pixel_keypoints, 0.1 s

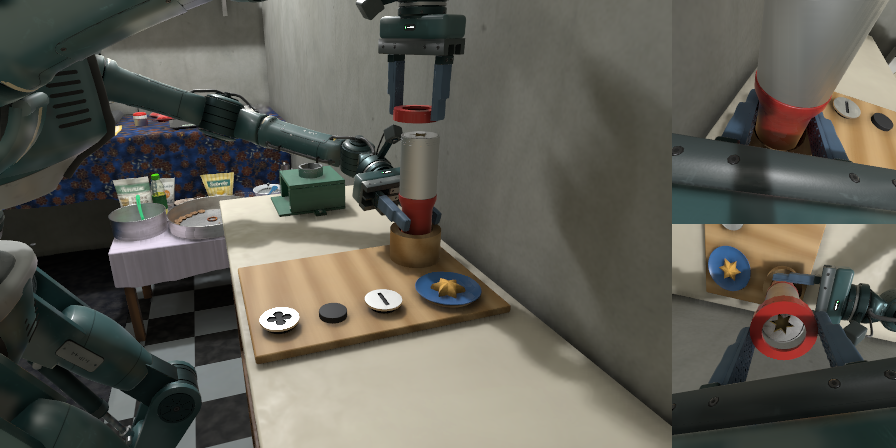R 115 -165 654, 1 92 39, -68 -28 68, 64. L 130 -9 716, 43 56 -71, -90 19 -39, 47. Base. Camera 352, -3 -92 -39

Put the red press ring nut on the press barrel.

R588203511606342514562332507 L543434500565496503597485498
